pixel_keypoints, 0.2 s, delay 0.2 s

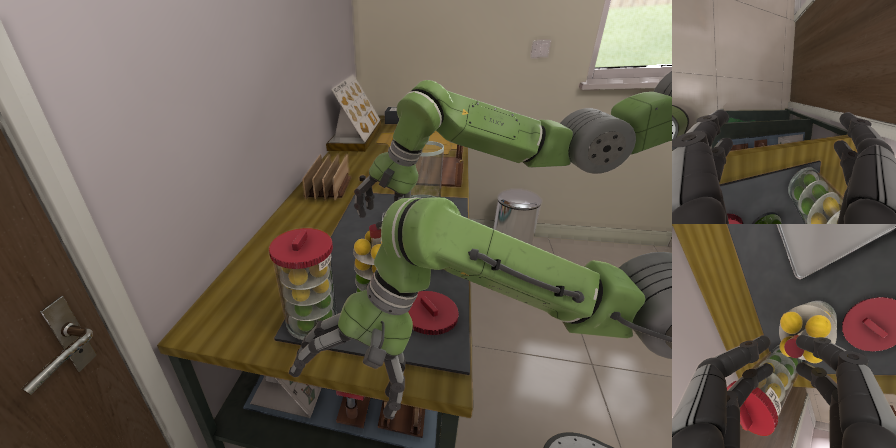R 87 -22 819, -27 71 65, 80 54 -25, 28, tips 19 -22 146, 18 22 146, -18 22 147, -18 -22 147. L 14 222 537, -34 85 41, -92 -39 4, 125, tips 19 71 147, 18 -71 147, -18 -70 147, -18 70 147. Base. Camera 632, -8 -86 -50

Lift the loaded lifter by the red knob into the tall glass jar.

R559428507528483507550502505i500500499m500500500r500500500 L541636499464700499554759500t500499500i500500500m500500500r500500500 B500500500
